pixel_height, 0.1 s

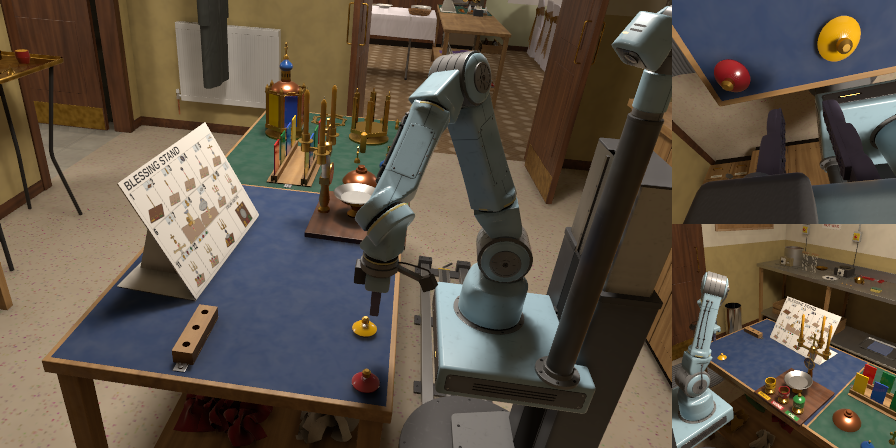R 108 608 791, 0 100 0, 14 0 99, 31. Base. Camera 731, 3 48 88, 100 -6 0

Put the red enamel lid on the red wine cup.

R370332102499500500500 B500500500
